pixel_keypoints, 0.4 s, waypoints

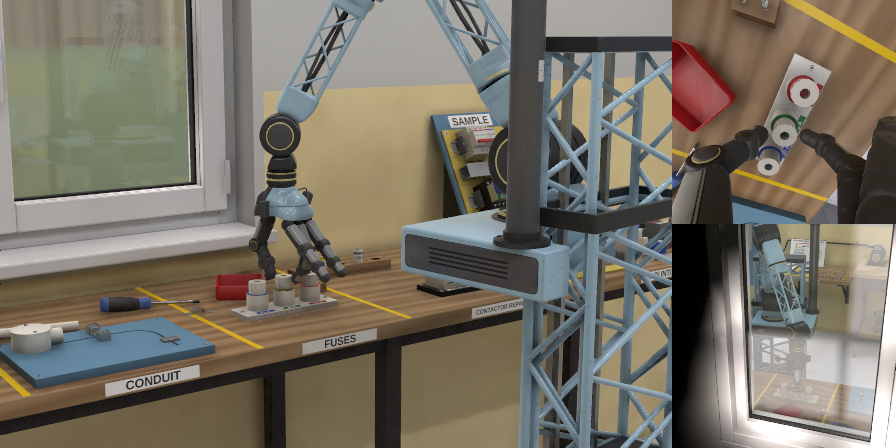R -107 95 2044, 1 98 19, 82 10 -56, 42, tips 0 -33 176, 30 121 160, 0 32 178, -30 124 157. Camera 547, 0 -98 -18

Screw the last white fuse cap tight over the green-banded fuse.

R446487501436572495458574506t500508500i500503497m500493500r500500501
